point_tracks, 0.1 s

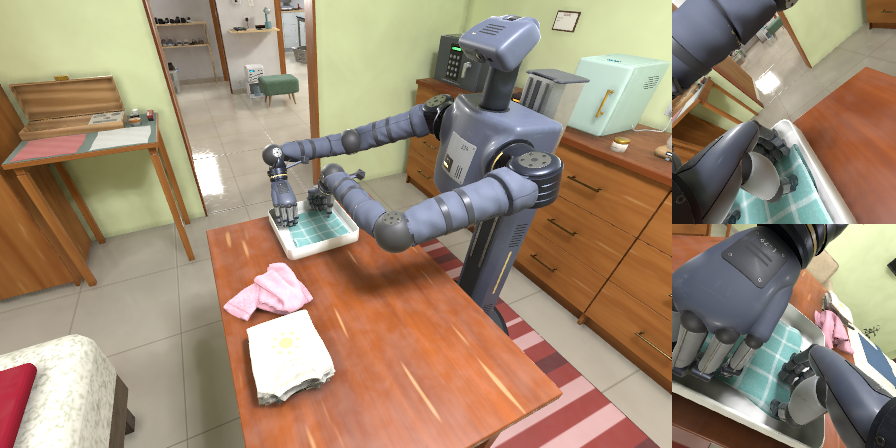R -155 -16 1123, -1 80 60, 38 55 -74, 30, tips 15 24 124, 21 69 125, 4 68 125, -13 70 122, -28 72 109. L -36 -48 1160, 0 80 60, 38 55 -74, 30, tips 15 -24 124, 21 -69 125, 4 -69 125, -13 -70 122, -28 -71 109. Base. Camera 679, 0 -80 -60
0: (287.2, 188.1, 1.051)
1: (288.0, 214.5, 1.141)
2: (292.0, 222.3, 1.104)
3: (0.015, 0.024, 0.124)
4: (0.021, 0.069, 0.125)
5: (0.004, 0.068, 0.125)
6: (-0.013, 0.070, 0.122)
7: (-0.028, 0.072, 0.109)
10: (324.2, 179.8, 1.088)
11: (327.4, 213.3, 1.141)
12: (322.3, 205.9, 1.178)
13: (0.015, -0.024, 0.124)
14: (0.021, -0.069, 0.125)
15: (0.004, -0.069, 0.125)
16: (-0.013, -0.070, 0.122)
17: (-0.028, -0.071, 0.109)
base: (0.000, 0.000, 0.000)

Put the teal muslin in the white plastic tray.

0: (287.1, 189.9, 1.055)
1: (288.2, 215.8, 1.146)
2: (292.3, 223.9, 1.109)
3: (0.016, 0.025, 0.125)
4: (0.022, 0.070, 0.126)
5: (0.004, 0.070, 0.125)
10: (323.8, 180.4, 1.089)
11: (327.0, 213.8, 1.143)
12: (322.0, 206.5, 1.179)
base: (0.000, 0.000, -0.001)
